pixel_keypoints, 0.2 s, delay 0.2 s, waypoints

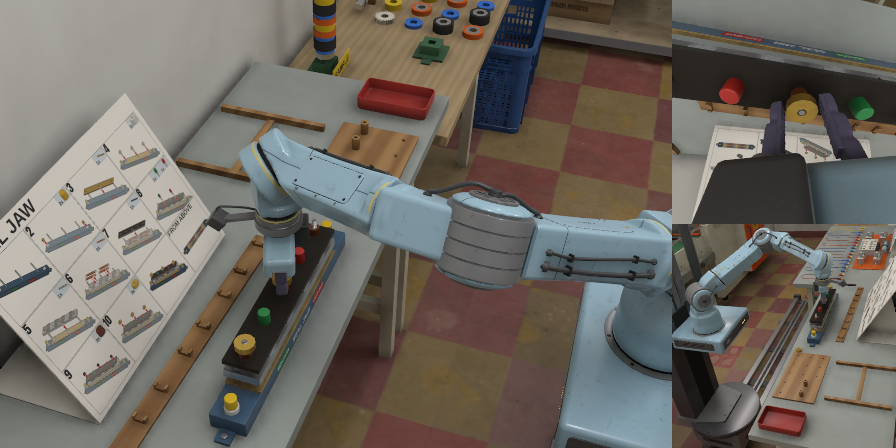R -81 66 1280, 1 75 66, 4 66 -75, 34. Base. Camera 1003, 0 -75 -66

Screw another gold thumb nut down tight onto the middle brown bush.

R432477497423558490451579503 B500500500
